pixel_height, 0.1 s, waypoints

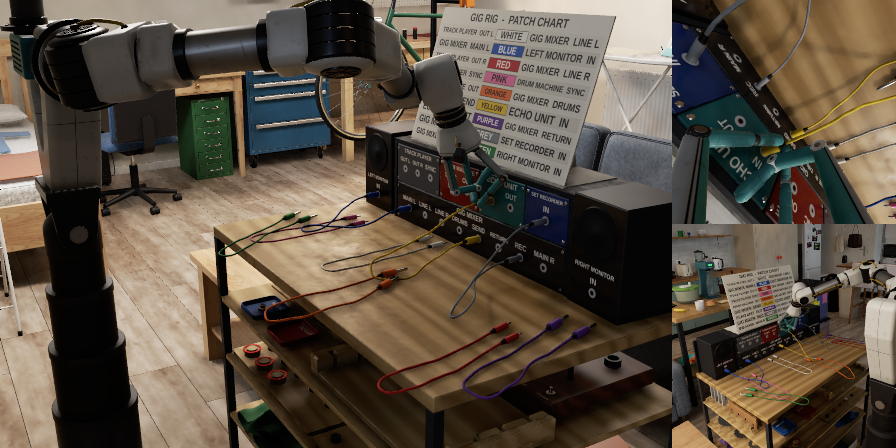R 273 461 1460, 31 93 18, -79 15 60, 27, tips 0 -7 176, -38 -21 122, -6 7 173. Base. Camera 569, -1 31 95, 100 2 0

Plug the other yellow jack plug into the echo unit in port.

R478211108500500500497t500499500i501500501m501495498 B500499500
